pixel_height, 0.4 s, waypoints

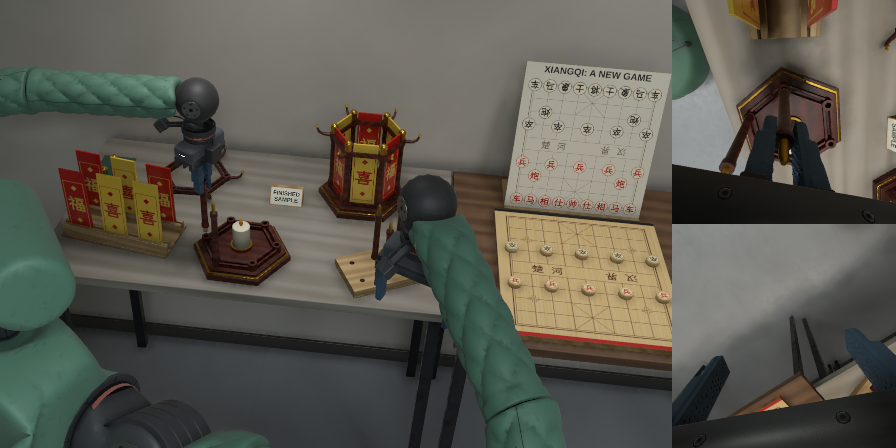R 169 957 983, 0 100 -1, -86 0 51, 110. L -239 1070 1447, 0 100 0, 51 0 86, 15. Base. Camera 1256, 3 63 78, 100 -4 0

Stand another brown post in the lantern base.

R412305300 L202186181500500500493 B500500500
